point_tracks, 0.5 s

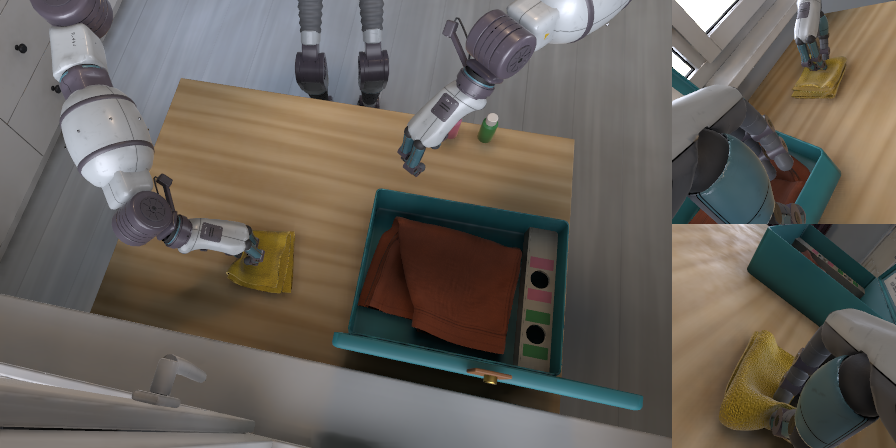R -204 62 1146, 15 39 91, 98 4 -18, 4, tips 22 48 152, 27 73 155, 6 72 153. L 173 -142 1024, 5 38 92, 73 -64 23, 37, tips 22 -29 153, 30 -87 154, 6 -86 154. Camera 1873, -4 -37 -93
0: (222.5, 230.8, 1.037)
1: (236.2, 251.2, 1.148)
2: (246.8, 251.8, 1.143)
3: (0.022, 0.048, 0.152)
4: (0.027, 0.073, 0.155)
5: (0.006, 0.072, 0.153)
10: (431.6, 115.1, 0.913)
11: (434.2, 141.3, 1.030)
12: (413.9, 159.2, 1.017)
13: (0.022, -0.029, 0.153)
14: (0.030, -0.087, 0.154)
15: (0.006, -0.086, 0.154)

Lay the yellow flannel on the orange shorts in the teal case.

0: (229.3, 219.4, 0.978)
1: (241.1, 241.9, 1.089)
2: (250.3, 243.2, 1.086)
3: (0.025, 0.077, 0.138)
4: (0.029, 0.049, 0.145)
5: (0.006, 0.063, 0.149)
10: (431.6, 115.1, 0.913)
11: (434.3, 141.3, 1.030)
12: (413.9, 159.2, 1.017)
15: (0.006, -0.087, 0.154)
